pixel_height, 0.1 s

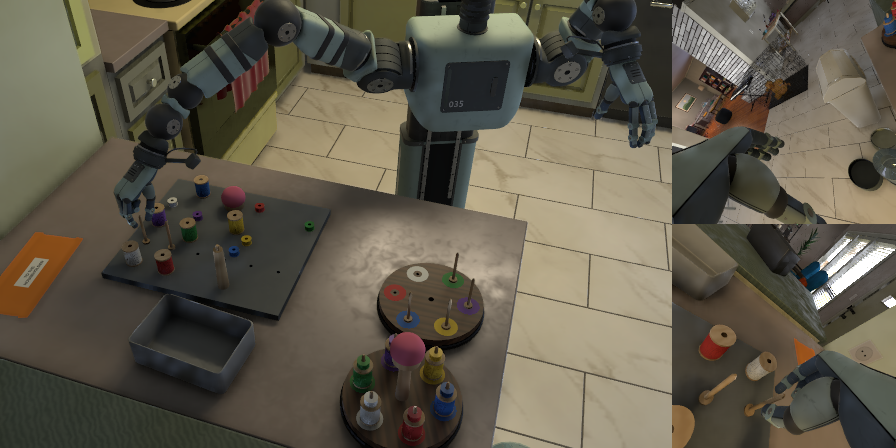R -386 833 969, 0 100 -7, -68 -5 -73, 9, tips 13 25 105, 13 55 106, 6 37 62, -8 34 55. L 512 629 990, 0 100 0, -38 0 92, 81, tips 13 10 103, 18 -89 104, 3 -89 105, -11 -90 102. Base. Camera 910, 0 66 75, 100 0 0

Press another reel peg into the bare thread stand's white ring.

R143230047500500500499t500500500i500501500m500500500r500500500 L616127280 B500500500
